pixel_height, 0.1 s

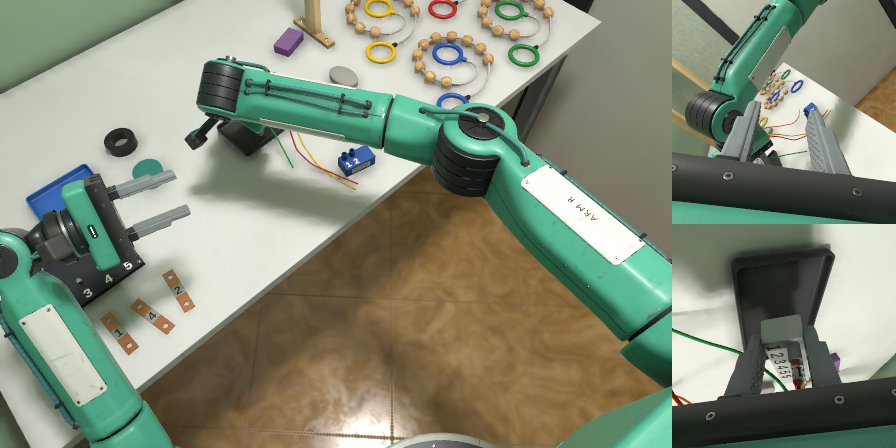R -171 708 659, 1 84 55, -82 -31 48, 34. L -225 553 373, 87 8 49, 22 82 -53, 42. Camera 781, -1 86 51, 100 1 0

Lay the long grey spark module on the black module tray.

R248117061500500500466 L172194229
